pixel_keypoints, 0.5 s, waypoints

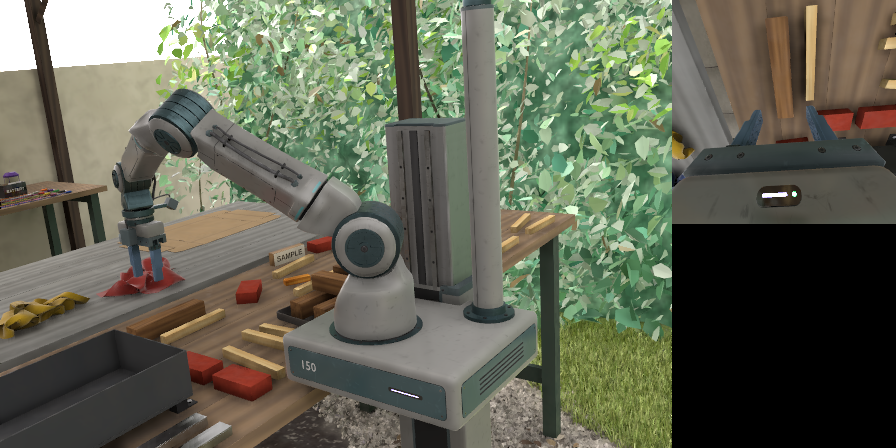R -426 112 1541, 9 97 23, 79 8 -61, 64. Base. Camera 585, -9 -97 -24

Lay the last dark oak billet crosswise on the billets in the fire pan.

R320541527316610526339618527 B500500500
